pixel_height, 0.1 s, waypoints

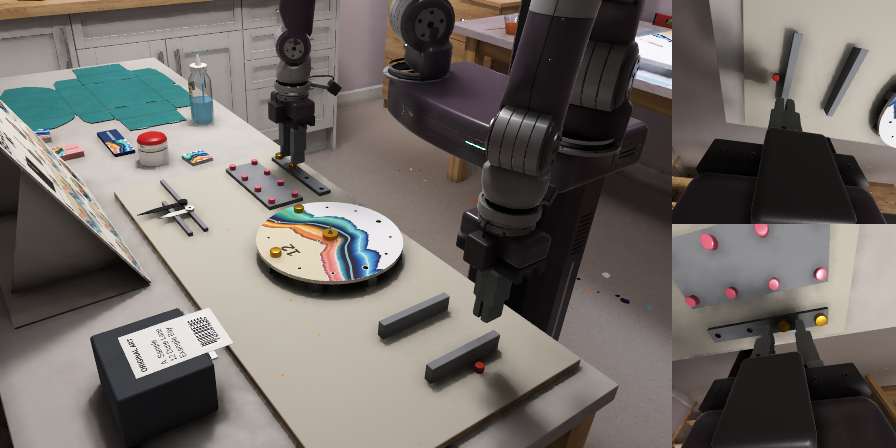R -75 511 1126, -1 100 -1, -56 0 83, 32. L 203 467 585, -1 100 -1, -57 0 82, 3. Base. Camera 562, 1 51 86, 100 -3 0

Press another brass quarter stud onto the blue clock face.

R292157041500501500500 L488306095501500499504 B501501500
